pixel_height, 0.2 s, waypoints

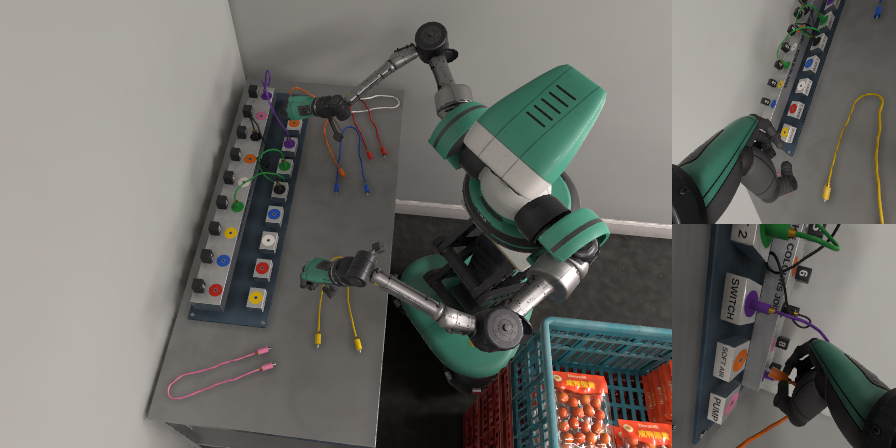R -172 1298 1243, -33 46 82, -92 2 -38, 1, tips 18 36 105, 19 58 108, 7 45 63, -10 43 56, -22 42 51. L -70 1236 559, -18 96 -20, 75 0 -66, 11, tips 18 -28 106, 18 -65 108, 6 -44 74, -10 -40 66, -22 -39 60. Base. Camera 1412, -2 86 52, 100 2 0

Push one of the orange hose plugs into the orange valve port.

R291105112500500500499t503524482i506473477m500500500r500499500l500500500 L317287176500500500501t500501500i500500500m500499500r500500500l501500501 B500500500
